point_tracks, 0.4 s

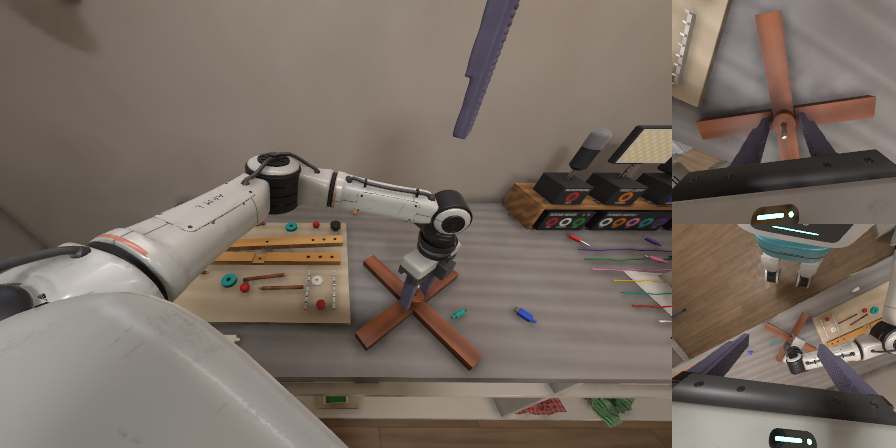R 170 -63 163, 0 76 64, -81 -37 44, 128. L 194 177 553, 0 76 64, 82 -37 44, 56. Base. Head 36 40. Camera 530, 0 -76 -64
0: (778.2, -181.6, 0.086)
1: (730.5, 161.9, 0.130)
2: (460.2, 119.0, 0.196)
10: (426.2, 263.2, 0.476)
11: (423.4, 287.2, 0.570)
12: (402.9, 302.8, 0.536)
base: (0.000, 0.000, 0.000)
head: (0.620, 0.700)

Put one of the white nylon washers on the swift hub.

0: (779.5, -183.4, 0.085)
1: (731.1, 161.6, 0.130)
2: (460.2, 118.8, 0.196)
10: (419.5, 244.9, 0.452)
11: (416.7, 272.2, 0.548)
12: (397.0, 289.4, 0.511)
